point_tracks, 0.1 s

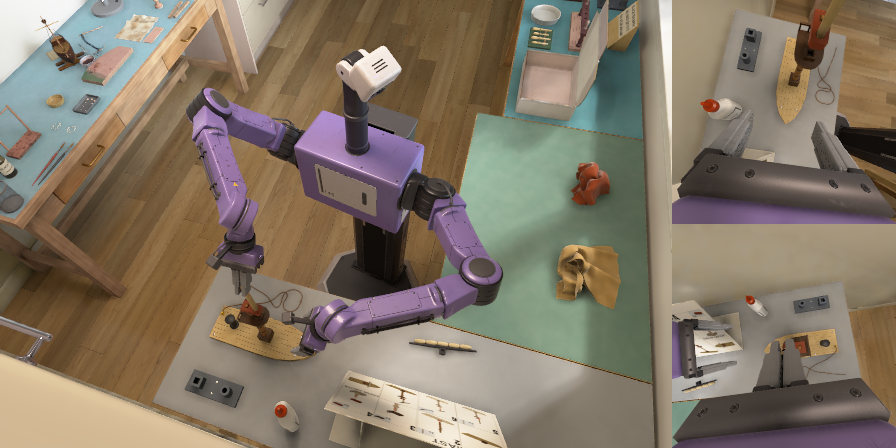R -225 156 1051, -7 86 51, -95 -21 22, 7. L -83 281 1107, -41 35 84, 30 -82 49, 82. Base. Camera 1380, -7 -53 -85
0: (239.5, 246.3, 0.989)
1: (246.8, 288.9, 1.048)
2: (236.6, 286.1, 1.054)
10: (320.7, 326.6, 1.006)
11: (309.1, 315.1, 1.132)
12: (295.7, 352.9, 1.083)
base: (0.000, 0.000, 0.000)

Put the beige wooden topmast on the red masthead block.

0: (240.6, 247.5, 0.996)
1: (246.5, 289.3, 1.055)
2: (239.0, 287.3, 1.060)
